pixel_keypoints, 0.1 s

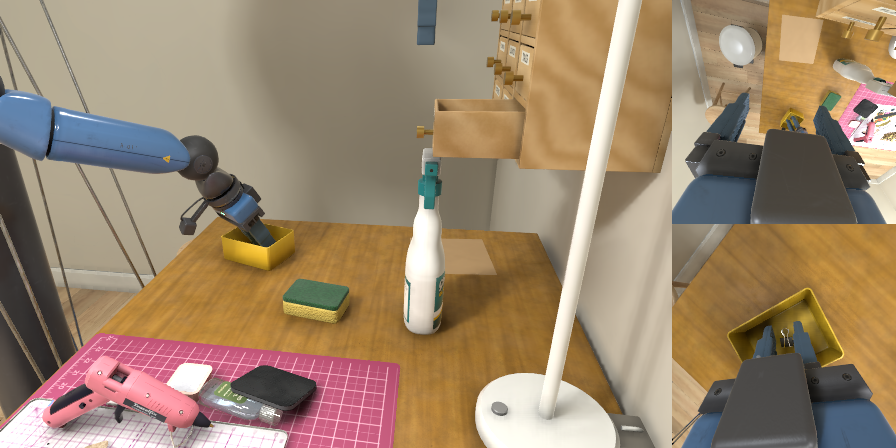R -147 31 946, 40 64 66, 67 29 -68, 28. L 158 -328 829, 2 91 40, -18 40 -90, 94. Camera 442, -2 -91 -40

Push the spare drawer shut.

R386437475415493479430503478 L593120499
